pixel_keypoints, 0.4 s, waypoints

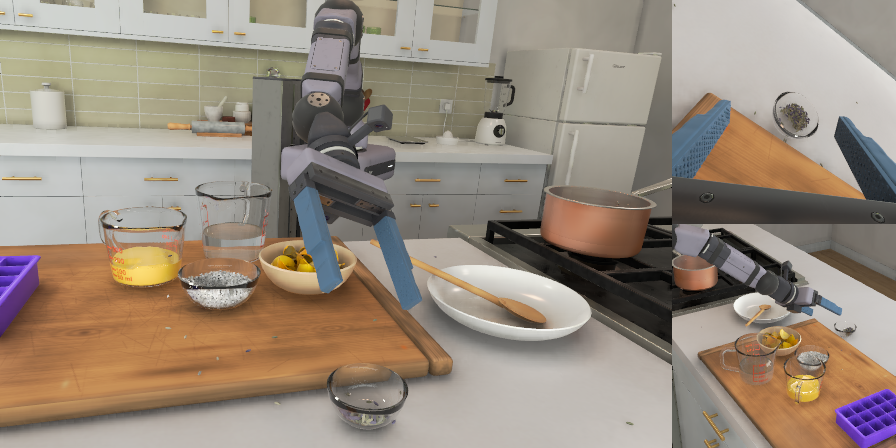R 38 66 530, 23 77 -59, -75 -25 -61, 108. Camera 303, 6 -96 -27

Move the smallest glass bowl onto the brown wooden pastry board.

R501495481574627429455628516
